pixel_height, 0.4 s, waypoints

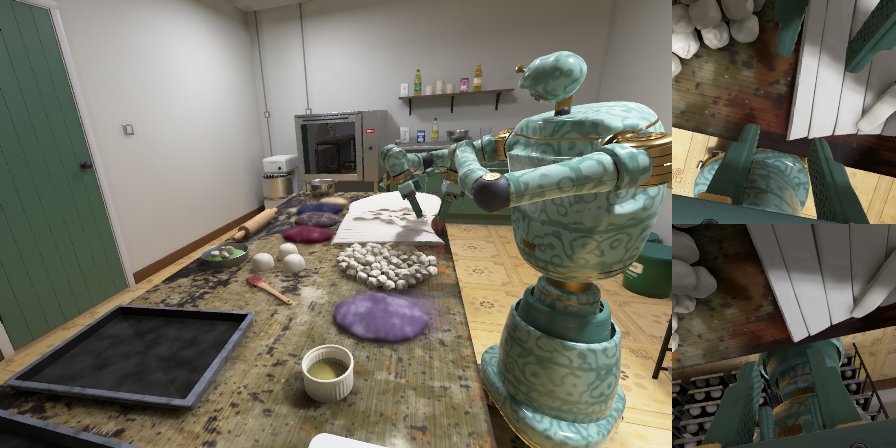R 270 323 1067, 41 91 -10, 23 0 97, 36. L 341 328 1041, -26 97 5, 22 1 98, 38. Base. Camera 445, -2 31 95, 100 6 0

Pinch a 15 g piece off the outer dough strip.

R418212122 L441214117500499500500 B495473547
